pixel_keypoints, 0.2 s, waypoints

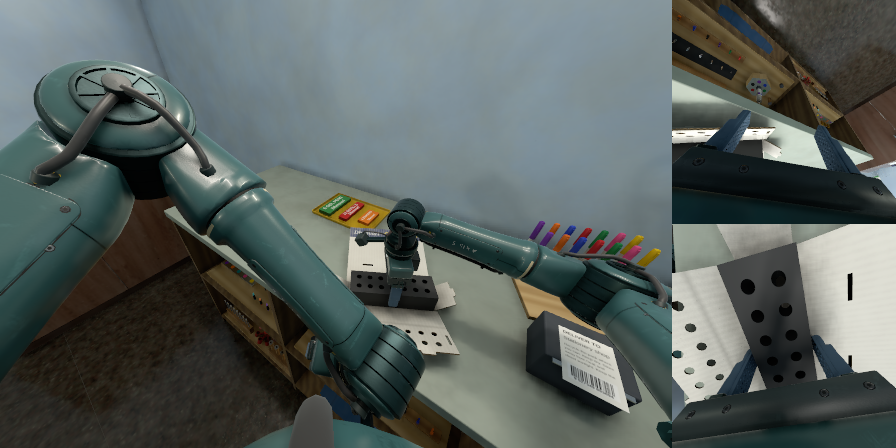R 139 158 559, 0 82 58, 10 -57 81, 75. L 5 234 395, -20 46 86, -96 -27 -8, 90. Base. Head -4 36. Camera 493, 0 -81 -58

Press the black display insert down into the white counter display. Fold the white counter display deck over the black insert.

R567513490556593481553559468 L516692603472680577526698576 B500500500 E500500
